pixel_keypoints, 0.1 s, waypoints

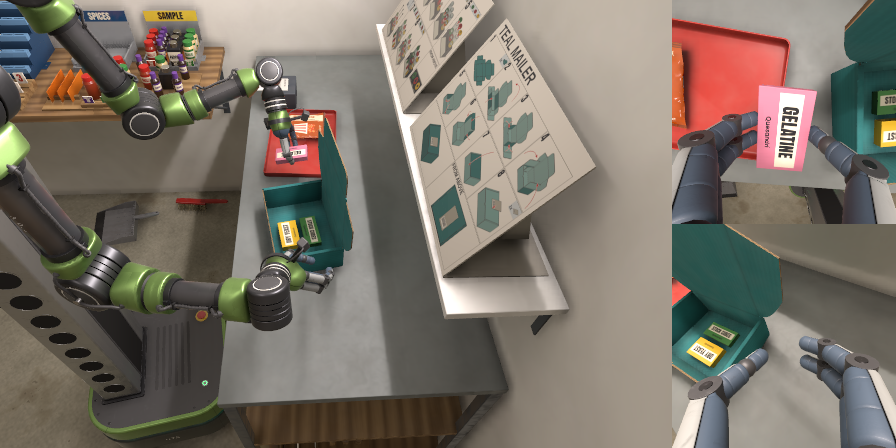R -42 98 974, 54 1 84, 69 56 -45, 34, tips 0 -26 146, 12 25 146, -12 25 147. L -134 -214 1311, 19 61 77, 6 77 -63, 50, tips 0 33 145, 12 -34 146, -12 -34 146. Base. Camera 1806, 2 -64 -77

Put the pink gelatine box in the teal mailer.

R446570500471552502490576499t500499500i500499499m500499499 L446370444458428452458407446t500491498i500508498m500507499 B500500500
